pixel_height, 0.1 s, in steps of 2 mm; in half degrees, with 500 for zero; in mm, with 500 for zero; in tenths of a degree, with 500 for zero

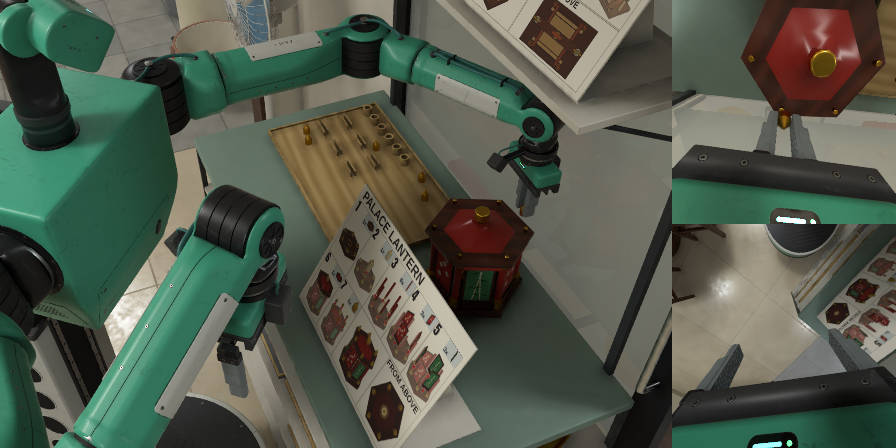R -110 757 561, 0 100 0, 31 0 95, 110. L 340 993 1059, 0 100 -1, -32 0 95, 17. Base. Camera 2064, -1 70 72, 100 2 0

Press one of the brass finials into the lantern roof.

R257346654500500500500 L528213524500493499483 B500500500
